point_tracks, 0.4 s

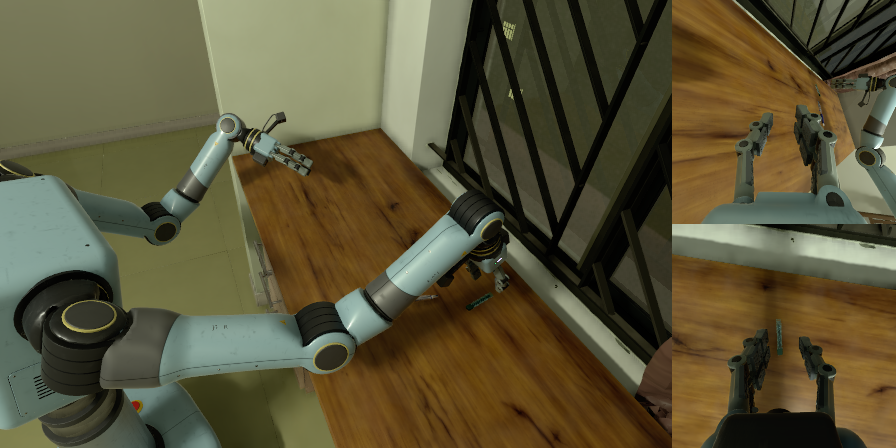R 309 109 870, 37 53 76, 53 55 -64, 40. L -77 -144 1151, 87 49 -2, 5 -11 -99, 30. Camera 741, -1 -76 -65
0: (482.8, 248.3, 0.779)
1: (478.3, 268.3, 0.890)
2: (501.1, 287.3, 0.851)
10: (266.3, 146.9, 1.153)
11: (305.6, 166.5, 1.126)
12: (306.0, 171.0, 1.176)

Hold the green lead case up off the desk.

0: (480.3, 255.8, 0.791)
1: (476.2, 274.6, 0.902)
2: (498.5, 293.6, 0.863)
10: (267.2, 153.0, 1.165)
11: (306.1, 172.5, 1.138)
12: (306.5, 176.7, 1.188)
